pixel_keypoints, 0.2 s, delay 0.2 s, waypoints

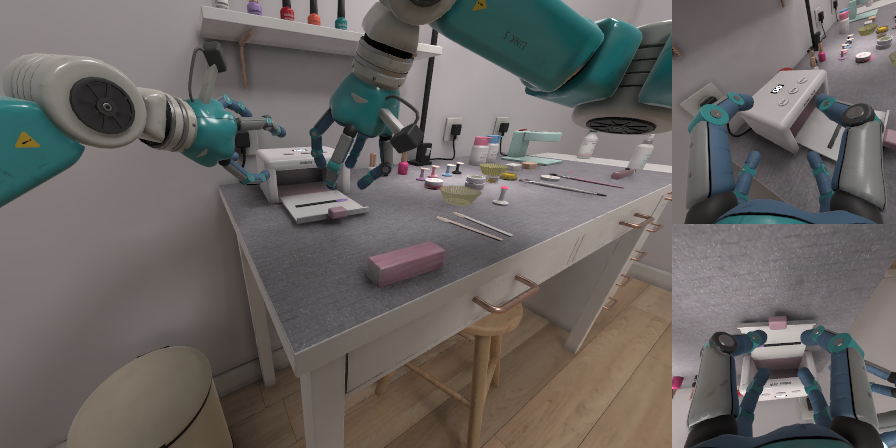R 9 -77 360, -28 65 71, -88 -47 9, 52, tips 0 -33 123, 33 0 123, 0 33 123, -33 0 123. L -133 -129 404, 38 -13 91, 88 -25 -40, 87, tips 0 51 123, 50 0 123, 0 -50 123, -50 0 123. Camera 918, 0 -91 -41

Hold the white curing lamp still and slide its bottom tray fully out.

R546226417536399436485360438t500496500i504500500m500504500r496500500 L326336414434345428382388444t500500500i500500500m500500500r500500500
